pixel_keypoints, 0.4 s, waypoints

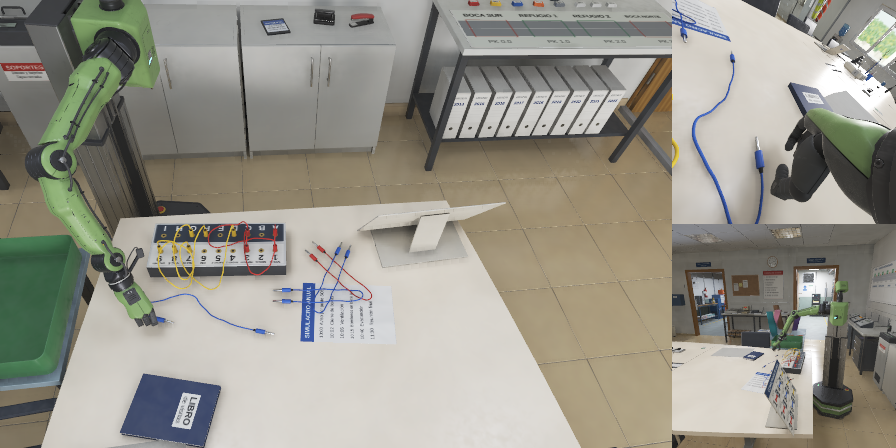R -553 273 1409, -9 60 80, 64 64 -41, 13, tips 17 27 106, 17 67 108, 7 44 74, -10 40 66. Base. Camera 1358, 8 -63 -77

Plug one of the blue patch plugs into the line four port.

R291604502309625505308643496t500500500i500500500m500500500r500500499 B500500500
